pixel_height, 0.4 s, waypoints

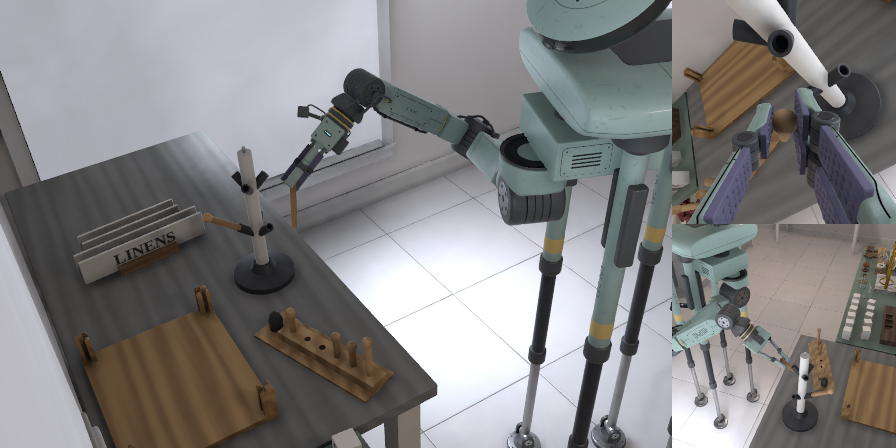R -154 852 1333, -66 62 -42, -5 53 85, 17. Base. Camera 1101, -4 59 81, 100 7 0

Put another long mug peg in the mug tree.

R269155246473501502497 B500500500
